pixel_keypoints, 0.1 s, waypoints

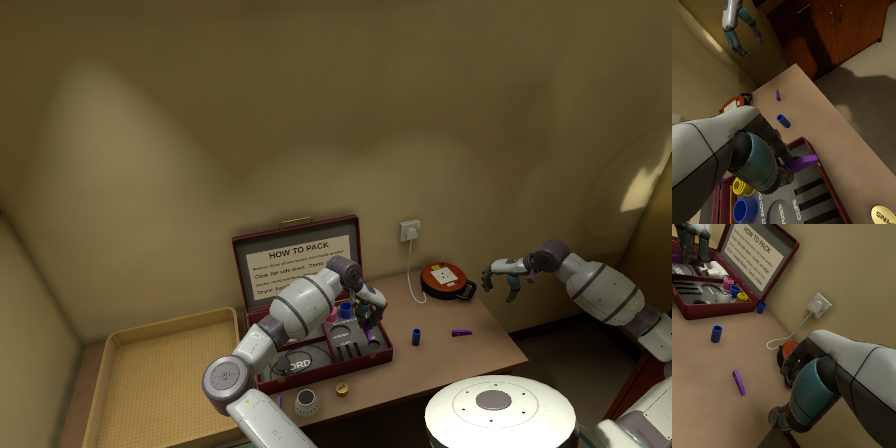R 570 239 1429, 3 82 57, -66 -41 62, 58, tips 22 19 153, 30 97 155, 5 97 155. L 104 333 1372, -15 84 52, -93 6 -36, 7, tips 21 -43 153, 30 -69 155, 5 -72 154. Base. Camera 1249, -3 -82 -57

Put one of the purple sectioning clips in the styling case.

R667561500668607503651592498t500500500i500500500 L515629536505668535509667532t501489497i499509498m500504498 B500499500
